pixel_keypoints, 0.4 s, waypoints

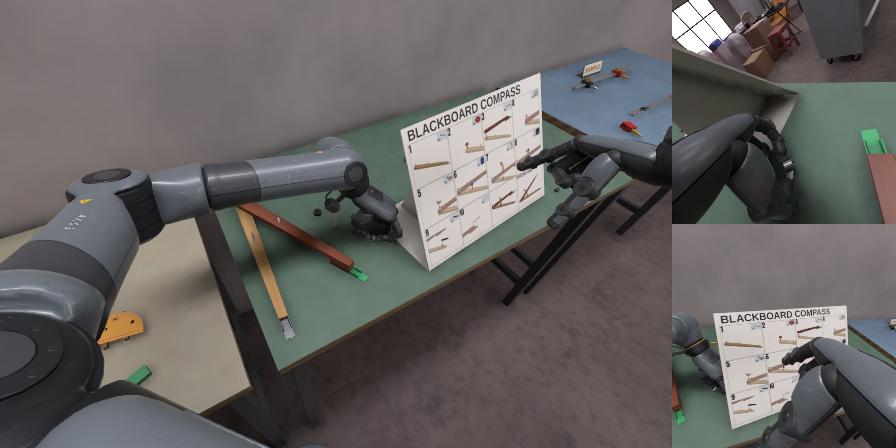R 315 -50 479, -50 53 68, 8 -75 65, 71, tips 17 -13 122, 29 105 124, 6 44 75, -13 40 67. L 88 30 725, -6 69 72, -100 -9 0, 18, tips 17 -22 108, 26 -68 109, 6 -45 65, -13 -42 58. Base. Head 19 49. Camera 570, 0 -66 -75

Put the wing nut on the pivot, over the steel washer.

R793364499714480503694422496t500500500i500501500m500500500r500500499 L544476466532515497542516497t501497499i500504499m500500500r500501501 B500500500
